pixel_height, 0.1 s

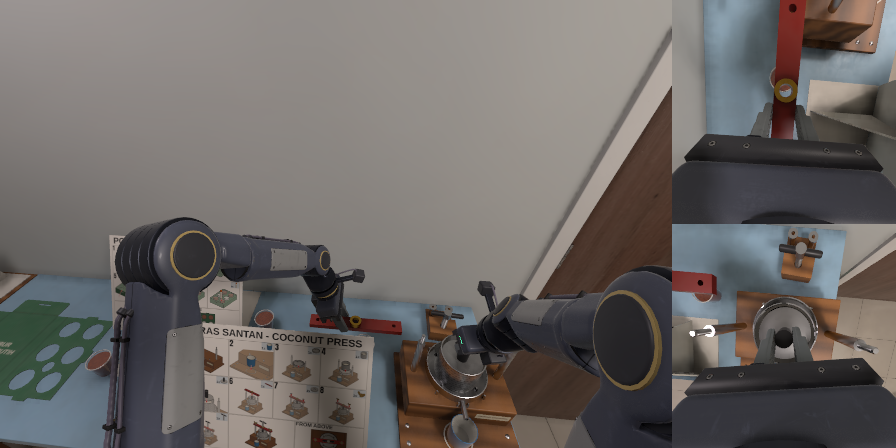R 294 603 353, -3 93 36, 100 0 8, 23. L 20 645 453, 34 94 -3, -10 0 -100, 32. Base. Camera 803, 0 59 81, 100 0 0

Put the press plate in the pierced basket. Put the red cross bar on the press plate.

R464349190499500500489 L343319159500500499491 B500500500
